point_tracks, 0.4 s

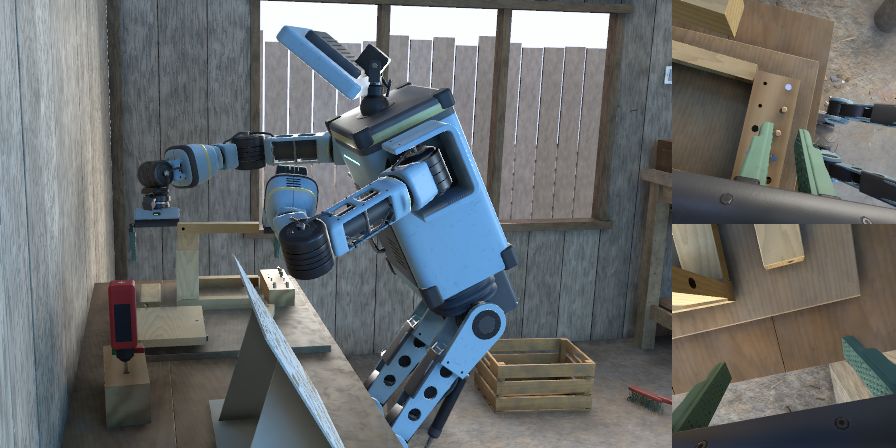R -455 80 2107, 3 100 3, -98 3 -21, 110. L -128 67 2000, -12 80 59, 98 -1 22, 22. Base. Camera 1405, 2 -98 -21
0: (155.7, 207.5, 2.103)
1: (183.0, 253.3, 2.121)
2: (131.2, 255.3, 2.094)
10: (286.6, 210.8, 1.929)
11: (291.0, 250.4, 2.004)
12: (273.7, 250.7, 1.995)
base: (0.000, 0.000, 0.000)

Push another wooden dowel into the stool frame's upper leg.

0: (155.8, 207.6, 2.104)
1: (183.1, 253.4, 2.121)
2: (131.3, 255.4, 2.094)
10: (285.4, 220.7, 1.931)
11: (289.8, 259.6, 2.007)
12: (272.6, 260.0, 1.998)
base: (0.000, 0.000, 0.001)
